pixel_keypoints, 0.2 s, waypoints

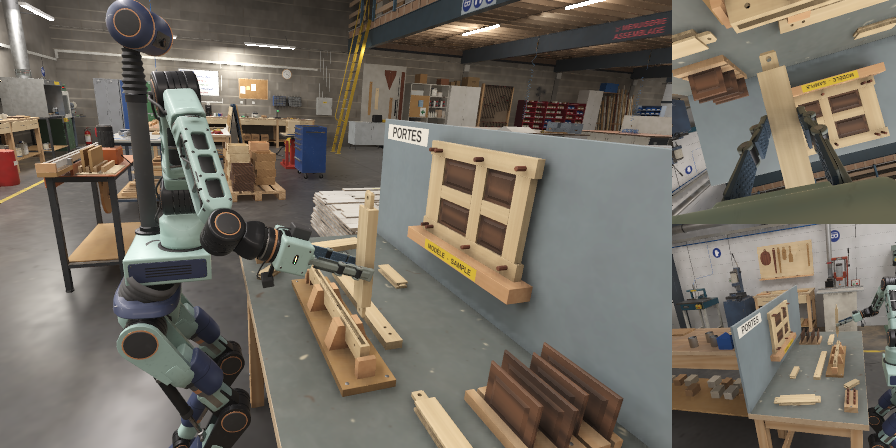R 44 89 785, 87 27 42, -33 -31 89, 44. Base. Camera 564, 4 -95 -30

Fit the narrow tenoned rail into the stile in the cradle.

R465549498523578499514562489 B500500500
